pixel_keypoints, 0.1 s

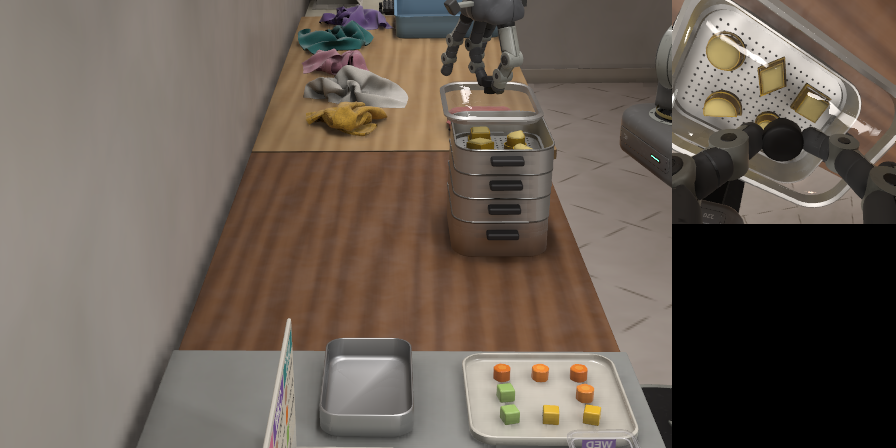R 274 -262 1890, 0 91 42, -46 -37 81, 27, tips 0 -27 175, 30 95 176, 0 23 177, -30 95 177. Base. Camera 788, -2 -92 -39

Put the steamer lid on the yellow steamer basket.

R666197494667299497657292491t500516495i500500500m500475490r500500500 B500500500
